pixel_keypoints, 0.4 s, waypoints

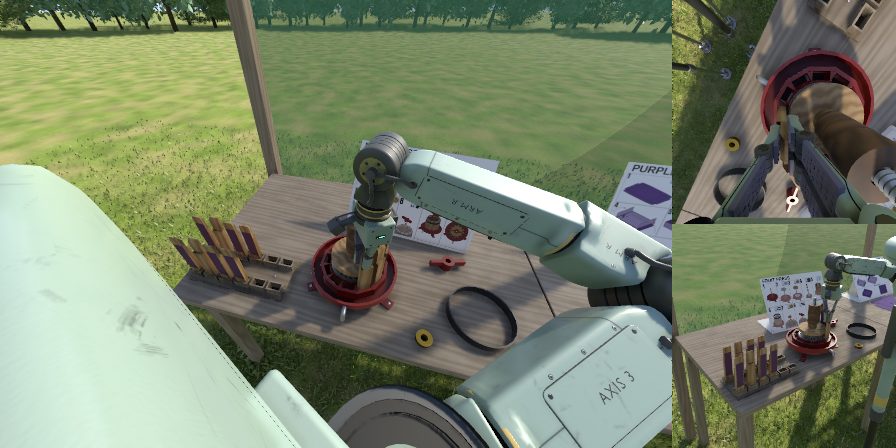R 67 81 510, -1 72 70, -27 -67 69, 7. Base. Camera 1352, 0 -72 -69

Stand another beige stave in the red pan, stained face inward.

R534495500532565486524540514
